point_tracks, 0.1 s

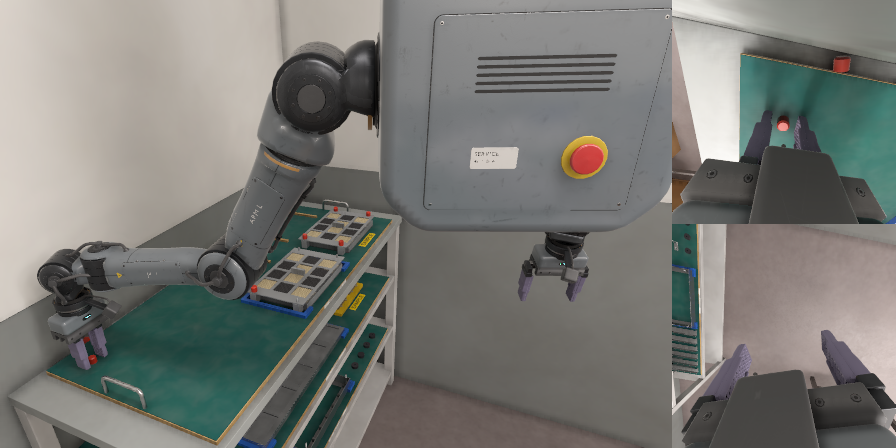R 466 153 976, 4 81 59, 100 0 -6, 94. L -517 280 936, 3 91 41, 41 -39 83, 32. Base. Camera 656, -3 -91 -41
0: (559.9, 250.3, 0.906)
1: (519.4, 292.1, 0.980)
2: (572.5, 292.6, 0.973)
10: (75.5, 308.3, 0.887)
11: (101.2, 347.7, 0.958)
12: (80.1, 363.2, 0.915)
base: (0.000, 0.000, 0.000)

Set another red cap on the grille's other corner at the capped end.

0: (559.8, 250.3, 0.906)
1: (519.3, 292.0, 0.980)
2: (572.4, 292.5, 0.973)
10: (75.2, 308.0, 0.887)
11: (94.7, 352.2, 0.945)
12: (86.5, 358.2, 0.928)
